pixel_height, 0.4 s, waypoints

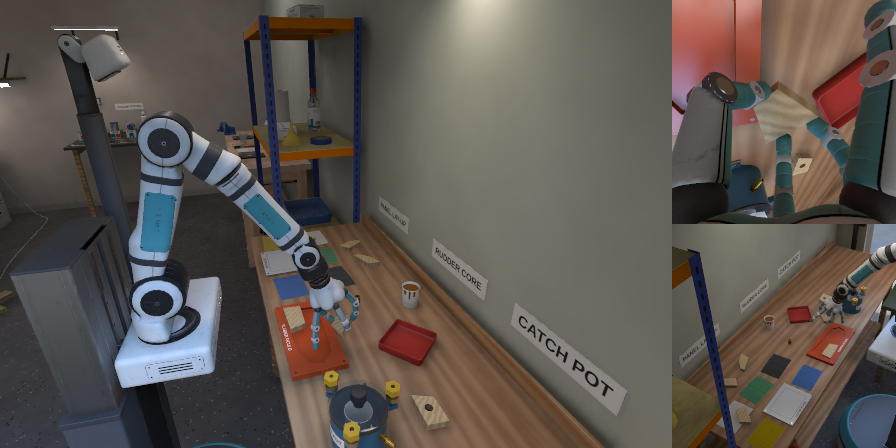R 5 674 853, 36 93 10, 82 -26 -50, 51, tips 0 -34 147, 97 -32 141, 20 27 147, -20 27 147, -98 -32 141. Base. Camera 780, -1 40 92, 100 1 0

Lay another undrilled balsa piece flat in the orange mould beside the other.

R315316093480444529485t500507498i500500500m498496498r502496499l500500500 B500500500
